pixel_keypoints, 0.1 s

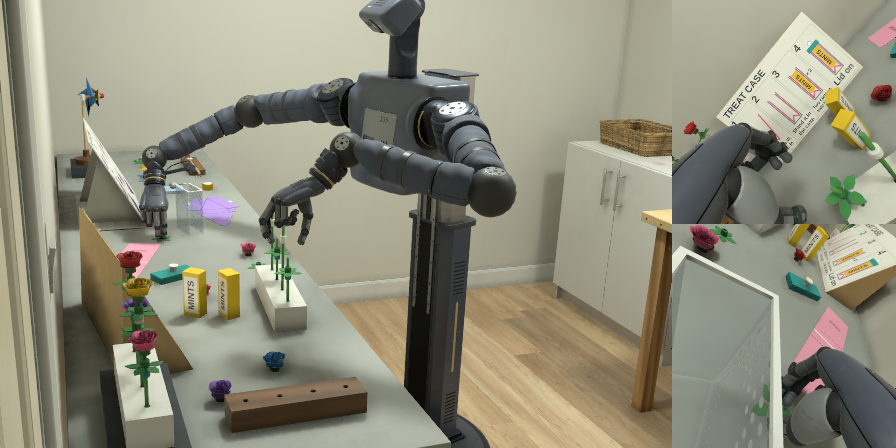R -499 25 2330, -2 96 29, 17 29 -94, 11, tips 15 34 125, 23 60 125, 7 60 125, -10 40 66, -22 39 59. L -104 28 1696, -12 98 17, 97 8 24, 48, tips 15 -14 125, 24 -77 125, 6 -78 126, -10 -41 64, -22 -40 58. Base. Camera 732, 2 -96 -29

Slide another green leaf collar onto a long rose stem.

R324451500326510498325513502t500504500i500495500m500495500r500500500l500500500 L461431489465522485431510481t500500500i500499500m500499500r500501501l501500501 B500500500
